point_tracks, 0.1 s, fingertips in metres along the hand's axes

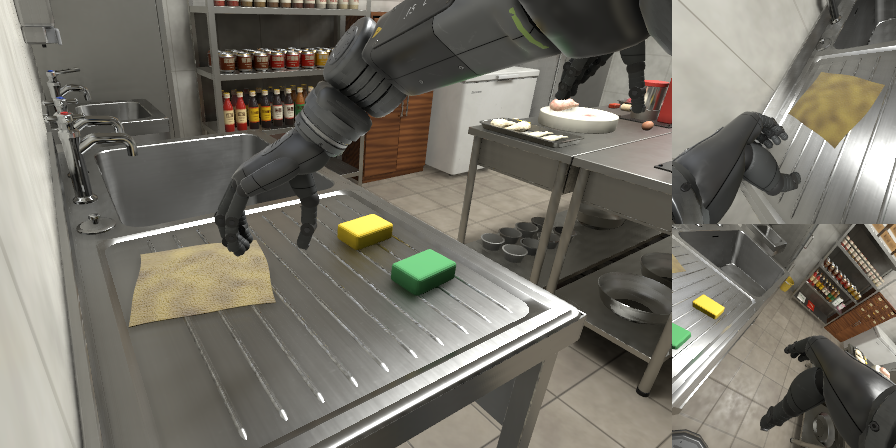R 402 -193 672, -2 90 44, -53 -38 76, 96, tips 15 -12 123, 21 106 124, 4 106 125, -13 107 122, -28 104 102. L -74 16 523, -2 90 44, 100 4 -3, 54, tips 15 -12 124, 21 -81 125, 4 -81 125, -12 -82 122, -27 -84 109. Camera 1281, 2 -90 -44
0: (621.6, 10.0, 0.619)
1: (637.2, 103.7, 0.628)
2: (562.6, 91.0, 0.716)
3 thumb: (0.015, -0.012, 0.123)
4 index: (0.021, 0.106, 0.124)
5 middle: (0.004, 0.106, 0.125)
6 ring: (-0.013, 0.107, 0.122)
7 little: (-0.028, 0.104, 0.102)
10: (268.2, 137.5, 0.470)
11: (303.8, 237.7, 0.522)
12: (242.2, 235.4, 0.524)
13 thumb: (0.015, -0.012, 0.124)
14 index: (0.021, -0.081, 0.125)
15 middle: (0.004, -0.081, 0.125)
16 ring: (-0.012, -0.082, 0.122)
17 little: (-0.027, -0.084, 0.109)

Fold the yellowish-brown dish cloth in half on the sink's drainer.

10: (242.2, 142.2, 0.494)
11: (278.9, 235.3, 0.551)
12: (218.3, 237.4, 0.542)
15 middle: (0.004, -0.082, 0.125)
